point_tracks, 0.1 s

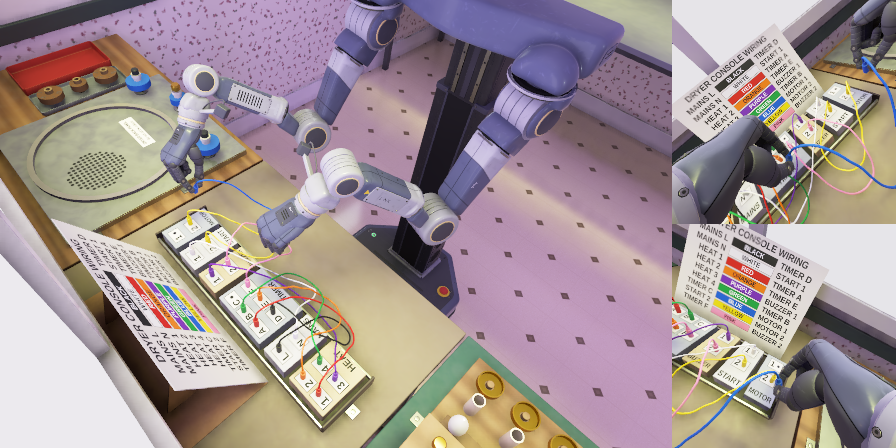R -333 -91 1032, 14 76 64, -67 55 -50, 0, tips 15 36 124, 17 57 127, 7 44 64, -10 43 57, -22 41 52. L -128 36 929, -15 51 85, 89 -29 34, 0, tips 14 -37 124, 16 -57 126, 7 -45 63, -10 -42 56, -22 -42 51. Base. Camera 920, 7 -62 -78
0: (173.9, 139.2, 0.956)
1: (196.7, 182.0, 1.037)
2: (189.6, 186.3, 1.027)
3: (0.015, 0.036, 0.124)
4: (0.017, 0.057, 0.127)
5: (0.007, 0.044, 0.064)
6: (-0.010, 0.043, 0.057)
7: (-0.022, 0.041, 0.052)
10: (276.3, 209.6, 0.828)
11: (278.6, 238.5, 0.933)
12: (269.7, 241.4, 0.926)
13: (0.014, -0.037, 0.124)
14: (0.016, -0.057, 0.126)
15: (0.007, -0.045, 0.063)
16: (-0.010, -0.042, 0.056)
17: (-0.022, -0.042, 0.051)
base: (0.000, 0.000, 0.000)

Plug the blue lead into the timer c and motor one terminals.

0: (159.3, 141.9, 0.947)
1: (186.4, 186.3, 1.021)
2: (179.1, 190.7, 1.011)
3: (0.017, 0.046, 0.121)
4: (0.018, 0.048, 0.124)
5: (0.007, 0.045, 0.065)
7: (-0.021, 0.041, 0.052)
10: (262.8, 225.5, 0.807)
11: (264.3, 245.8, 0.918)
12: (255.0, 248.4, 0.912)
13: (0.016, -0.054, 0.118)
14: (0.019, -0.041, 0.120)
15: (0.006, -0.045, 0.063)
16: (-0.010, -0.043, 0.056)
17: (-0.021, -0.042, 0.051)
